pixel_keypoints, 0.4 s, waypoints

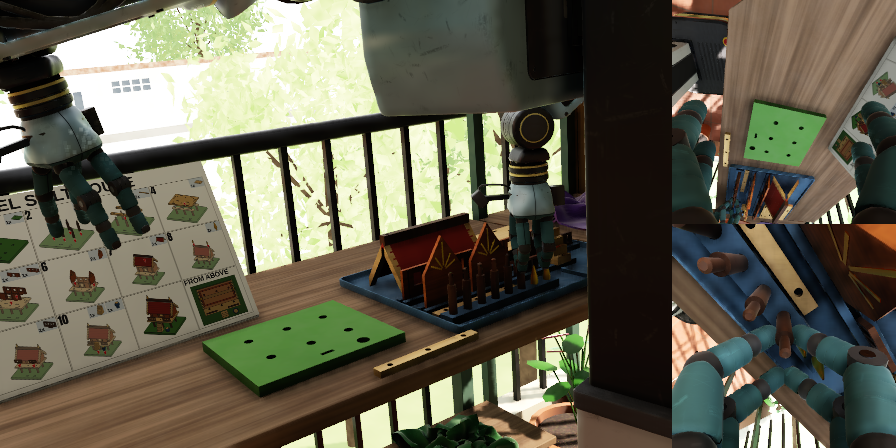R 320 62 1064, 11 97 23, 8 -24 97, 7, tips 19 -11 130, 19 12 130, -19 6 128, -19 -6 128. L -272 1 738, 25 90 37, -73 -8 68, 112, tips 19 66 131, 19 -66 131, -19 -66 131, -19 66 131. Base. Camera 398, -11 -97 -23

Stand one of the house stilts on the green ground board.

R679377483683490486680486480t500512495i500481491m500488494r500512494 L218350500235493498289508502i500500500m500500500r500501500 B500500500
